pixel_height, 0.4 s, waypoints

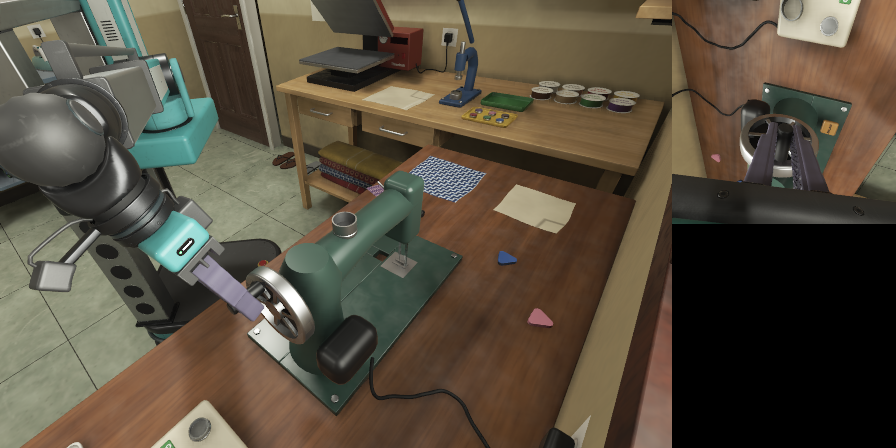R -144 354 286, 36 93 10, -73 22 64, 18. Camera 564, -5 62 78, 100 7 0

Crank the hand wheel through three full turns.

R238312168501500501496
